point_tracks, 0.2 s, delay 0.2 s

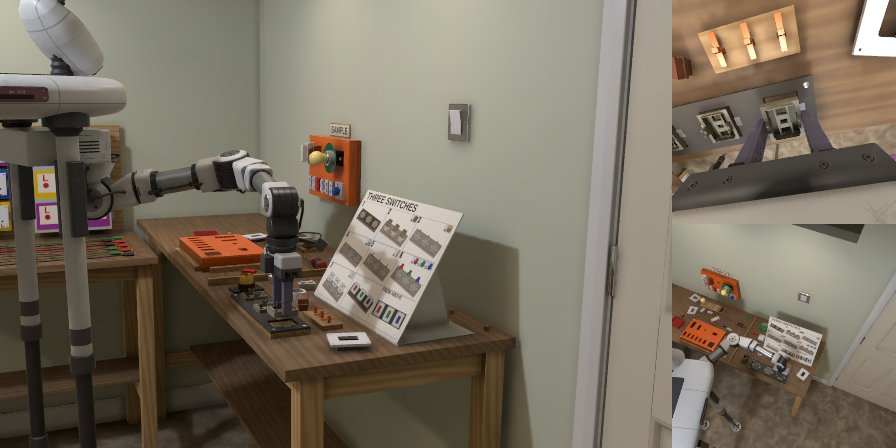R -115 175 1574, -1 99 17, 40 16 -90, 47. Base. Camera 1348, 1 -99 -17
0: (281.4, 249.9, 1.553)
1: (276.2, 300.6, 1.604)
2: (286.6, 308.8, 1.544)
base: (0.000, 0.000, 0.000)

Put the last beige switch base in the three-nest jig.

0: (282.0, 257.8, 1.557)
1: (277.5, 308.7, 1.604)
2: (286.5, 316.0, 1.552)
